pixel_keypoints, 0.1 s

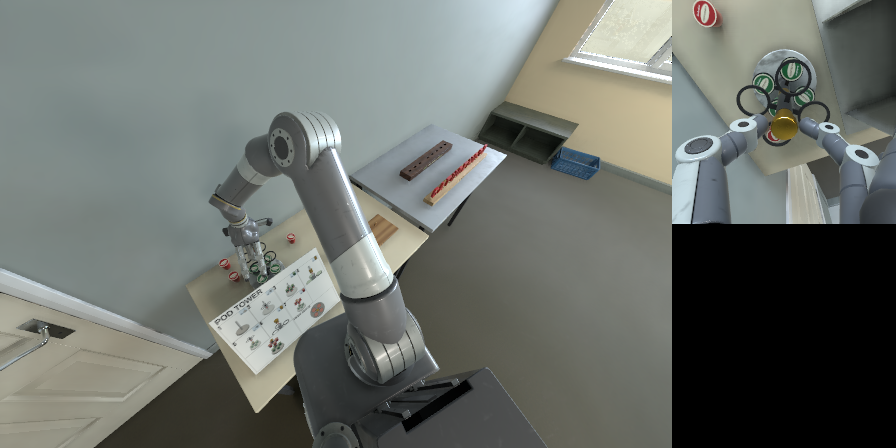R -323 100 889, 0 62 79, 27 76 -60, 36, tips 0 -31 176, 30 125 157, 0 28 178, -30 124 157. Base. Camera 1818, 0 -62 -78

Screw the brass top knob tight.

R409509500418530496419543504t500503500i500500500m500496500r500500500 B500500500
